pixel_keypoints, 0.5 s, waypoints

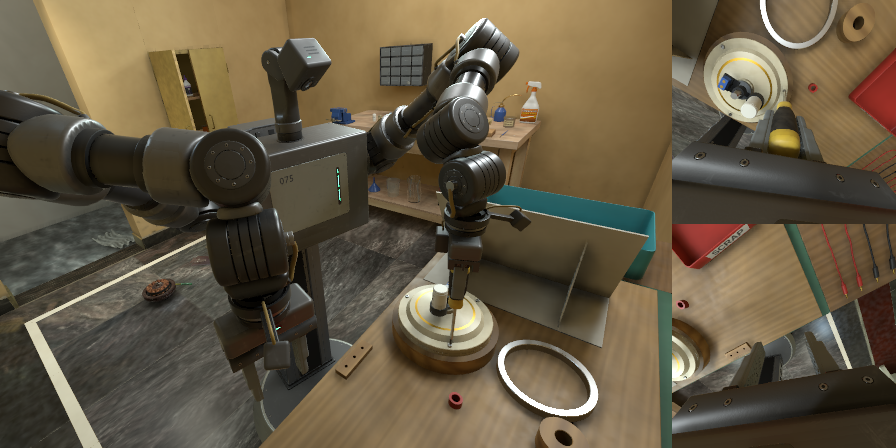R -76 206 441, 7 88 48, -83 32 -47, 56. L 222 112 595, 8 87 48, -29 48 -83, 29. Base. Camera 634, -7 -87 -48

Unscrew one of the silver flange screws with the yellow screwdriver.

R428625500 L628505500615590534626588466 B500500500
